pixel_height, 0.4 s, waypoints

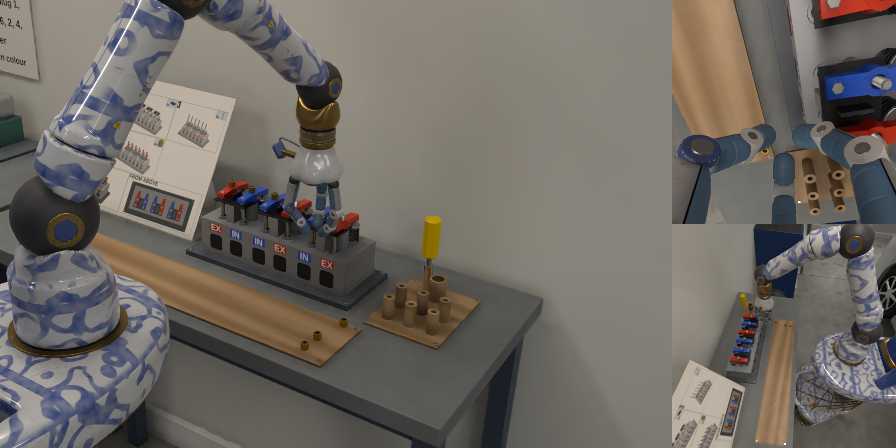R -13 594 1253, 0 100 0, 95 0 31, 17, tips 0 -16 147, 14 8 147, -15 8 146. Base. Camera 737, 2 43 90, 100 -4 0

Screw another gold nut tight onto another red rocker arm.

R334264100499400500501t500500500i501500500m500500500 B500500500
